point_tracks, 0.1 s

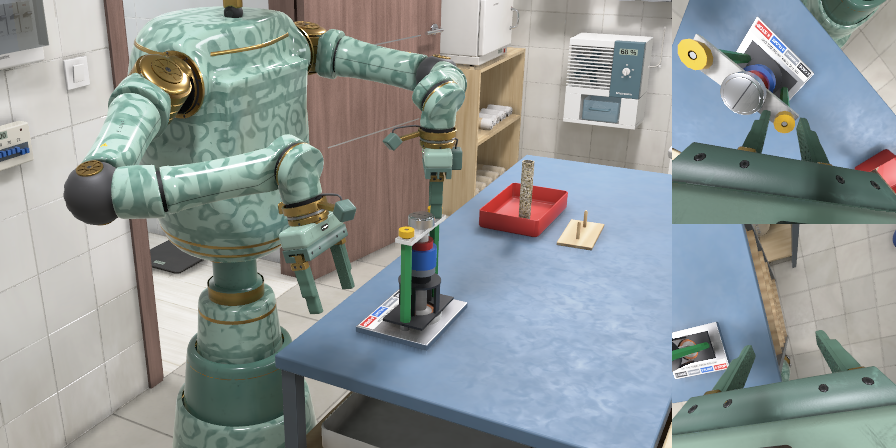R -8 107 1280, 27 94 21, -51 33 -79, 85. L 185 -31 1541, 2 93 36, 5 -36 93, 38. Base. Camera 753, -2 -93 -37
0: (308.4, 219.4, 1.255)
1: (347.2, 279.1, 1.322)
2: (312.0, 306.2, 1.239)
10: (436.1, 144.1, 1.497)
11: (433.4, 201.1, 1.568)
12: (435.2, 211.9, 1.513)
base: (0.000, 0.000, 0.000)

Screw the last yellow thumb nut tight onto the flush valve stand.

0: (308.4, 219.5, 1.255)
1: (347.2, 279.3, 1.322)
2: (311.9, 306.3, 1.239)
10: (435.7, 144.1, 1.498)
11: (426.0, 201.6, 1.566)
12: (442.3, 211.2, 1.516)
